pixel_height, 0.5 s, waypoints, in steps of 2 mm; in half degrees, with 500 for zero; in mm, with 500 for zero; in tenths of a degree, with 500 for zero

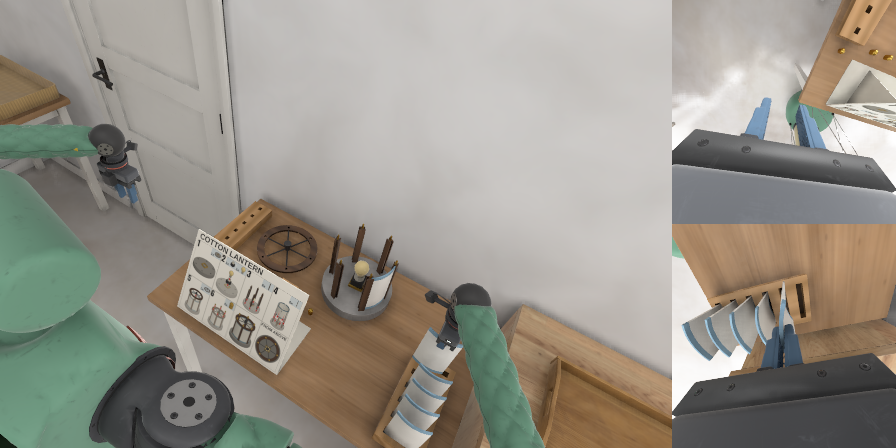R 399 949 481, 0 100 0, 51 0 86, 4. L -548 899 889, 0 100 0, 90 0 -43, 36. Base. Camera 1981, 8 73 68, 99 -11 0

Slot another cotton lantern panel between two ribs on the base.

R405282567500495500502 L127195541500500500500 B500500500
